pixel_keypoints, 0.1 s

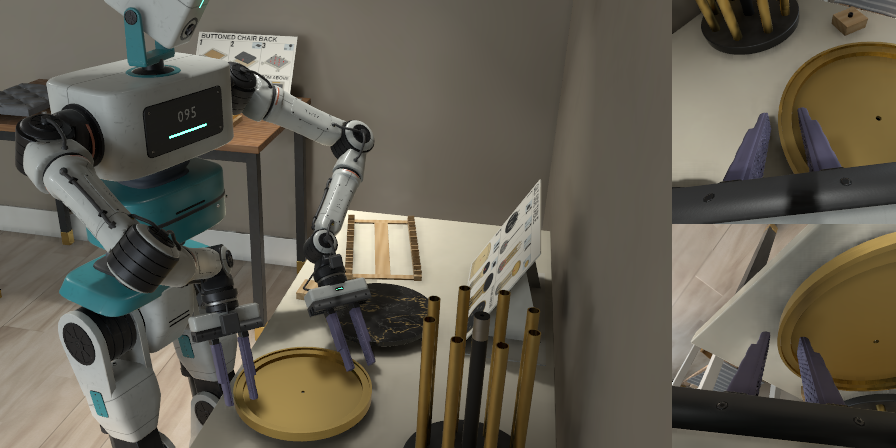R -180 325 1383, 21 98 -5, 90 -18 39, 36. L 48 279 1483, 32 89 -33, -90 17 -40, 36. Base. Camera 930, 0 -91 -42

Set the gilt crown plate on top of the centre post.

R392671504392769504419757504 L504629504510716504535706504 B500500500
